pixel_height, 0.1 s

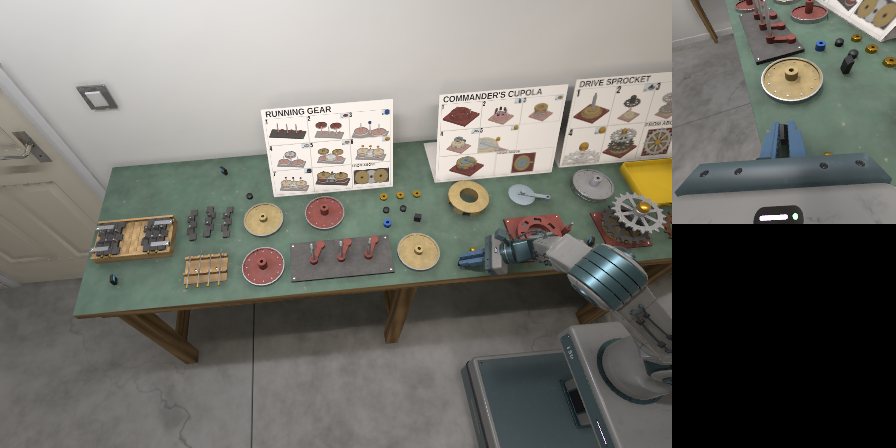R 360 1088 553, -76 63 15, 19 0 98, 11. Base. Camera 1127, -2 84 53, 100 3 0

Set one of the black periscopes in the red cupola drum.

R466252066501508500489 B500500500
